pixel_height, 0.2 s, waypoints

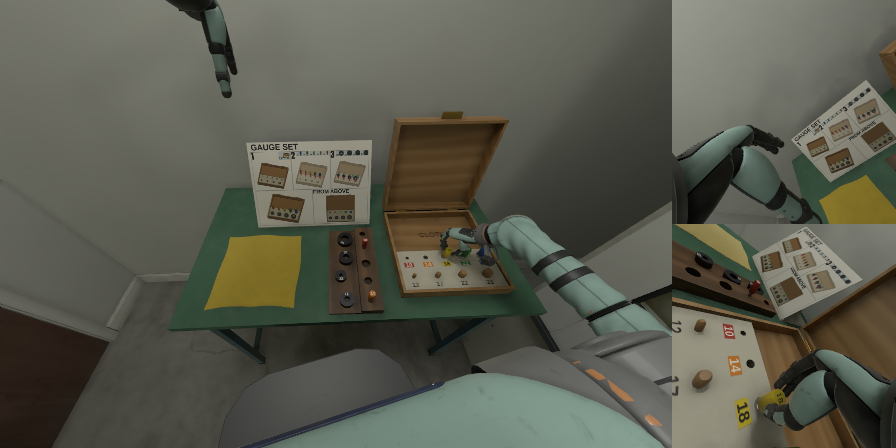R 355 585 392, 0 100 0, -60 0 80, 19, tips 13 22 104, 18 54 105, 3 54 105. L -161 114 383, 0 100 0, 24 0 -97, 81, tips 13 10 103, 18 -89 104, 3 -90 105. Base. Head -14 49. Camera 658, 0 76 65, 100 0 0

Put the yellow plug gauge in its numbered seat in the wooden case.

R451243108500500500522t500487500i500514500m500514500 L226077544500500500500 B500500500 E501497
